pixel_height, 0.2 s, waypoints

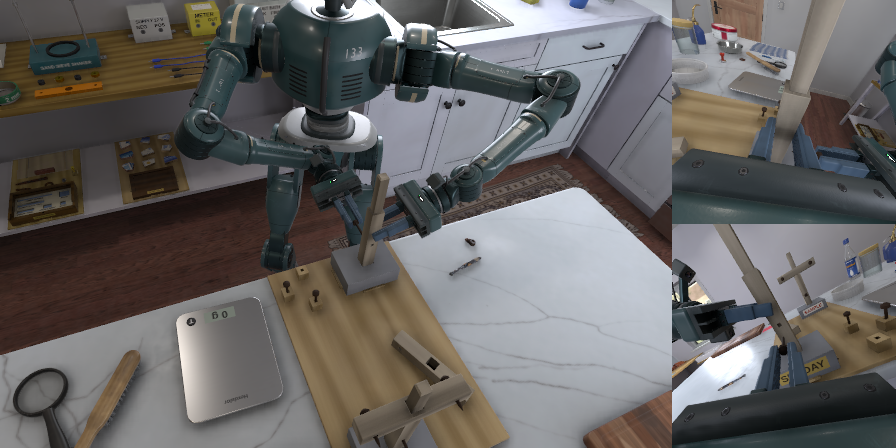R 85 720 657, 38 1 -92, -89 25 -37, 12. L 121 667 586, -87 33 -36, -38 0 92, 24. Base. Camera 817, 5 75 67, 100 -6 0

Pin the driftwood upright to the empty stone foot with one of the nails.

R353220096499501499494 L373233134500500501490 B500500500
